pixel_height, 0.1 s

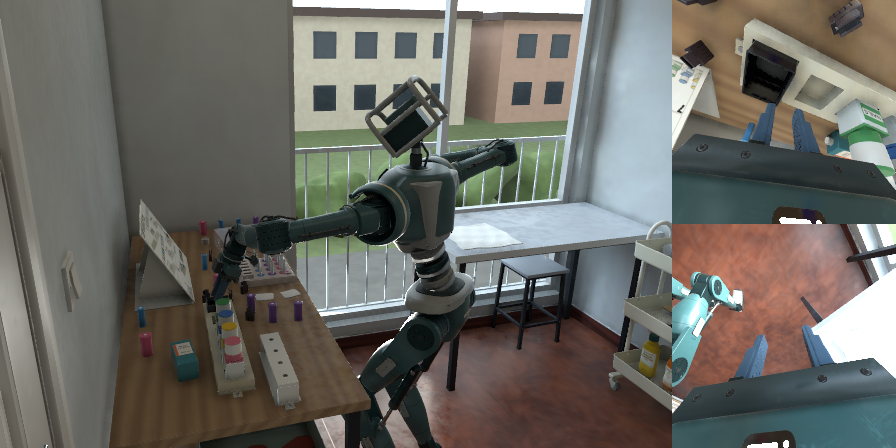R 391 680 2185, 0 100 0, 19 0 98, 50. L -363 760 1556, -40 91 -11, 44 8 -89, 25. Base. Camera 853, 0 32 95, 100 -1 0

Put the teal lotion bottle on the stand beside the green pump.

R428211174 L213291113519463501540 B500500500
